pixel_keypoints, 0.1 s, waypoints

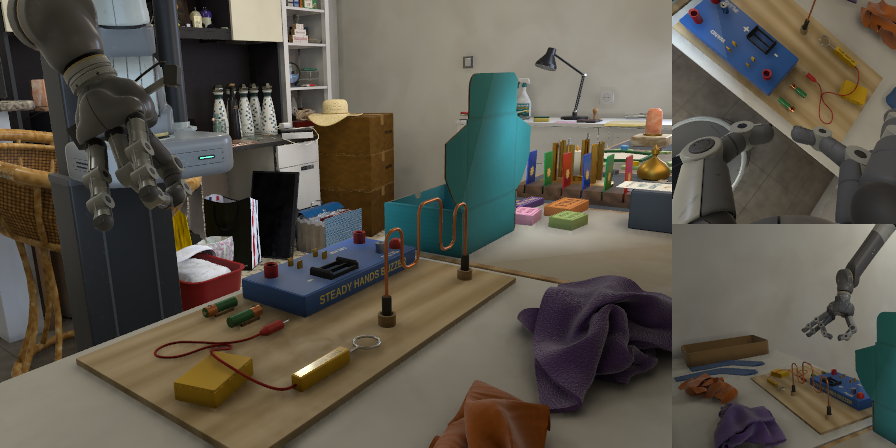R -213 -26 738, 52 85 8, -7 14 -99, 20, tips 0 -25 158, 30 125 156, 0 19 160, -30 125 156. Base. Camera 1098, -3 -97 -25

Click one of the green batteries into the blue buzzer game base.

R308365478352491482351494505t500505497i500496504m500491495r500496504 B500500500
